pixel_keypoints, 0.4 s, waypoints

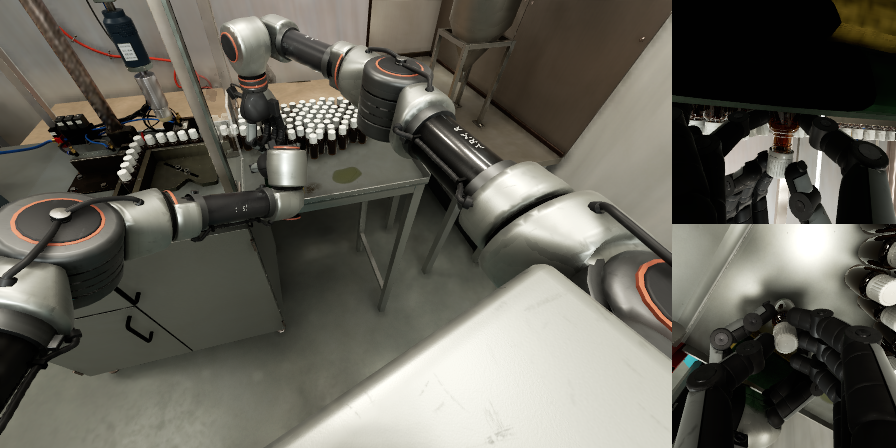R -179 -203 720, 0 65 76, 51 -65 56, 17, tips 0 -16 144, 23 11 145, 0 19 147, -23 11 145. L -176 -168 753, -35 -24 91, -91 33 -26, 23, tips 0 22 144, 23 -78 145, 0 -19 146, -23 -84 143. Camera 1368, 0 -65 -76

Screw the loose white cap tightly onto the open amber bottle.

R421315503428387508433380497t500506498i500500500m500490497r500500500 L442409500430409502440404497t500491497i500500500m500511496r500495496
